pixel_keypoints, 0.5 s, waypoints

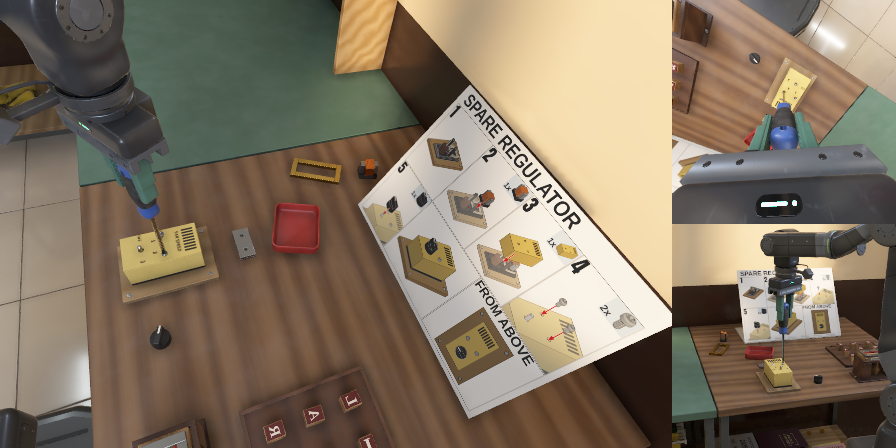R -247 -50 487, -13 58 81, -81 -53 25, 31. Camera 1363, 12 -58 -81

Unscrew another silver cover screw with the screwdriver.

R265321502317431531281448472
